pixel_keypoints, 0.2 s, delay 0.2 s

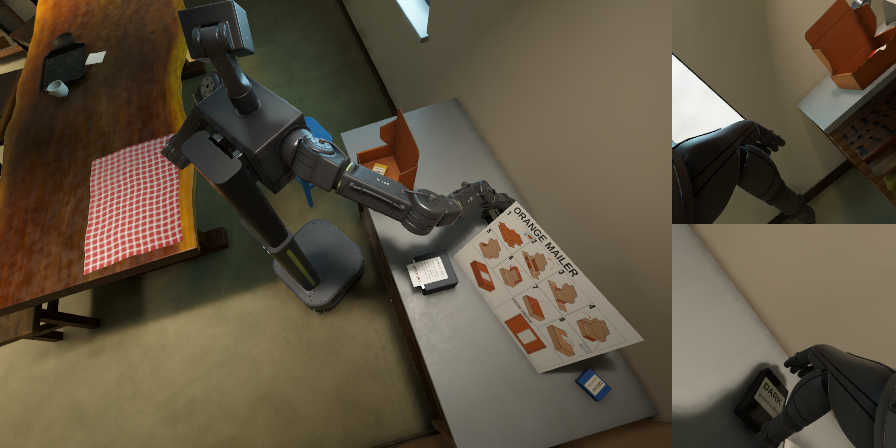R 574 -47 1139, 27 55 79, 93 -38 -6, 81, tips 13 -10 103, 18 89 104, 4 89 105, -11 90 102, -24 88 86. L -235 -463 1358, 49 28 83, -83 44 34, 78, tips 13 6 105, 17 -84 106, 3 -85 105, -11 -85 102, -23 -84 88. Base. Camera 1119, -14 -42 -89

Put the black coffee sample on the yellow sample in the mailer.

R661453521643491519670476519t500500500i500500500m500500500r500500500l500500500 L425311500435347502454326498t500500500m500500501r500500500l500500500 B500500500
